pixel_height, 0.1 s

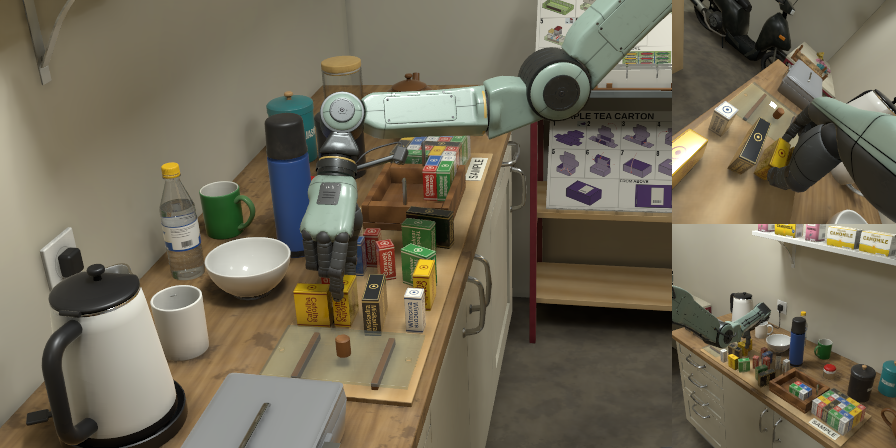R -48 694 1274, -1 100 -4, -27 -4 -96, 31, tips 20 21 149, 20 91 150, 8 53 84, -14 48 75. Camera 776, -4 42 91, 100 9 0

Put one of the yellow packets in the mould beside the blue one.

R341265107500500500485t500508499i501492499m500500496r500500497
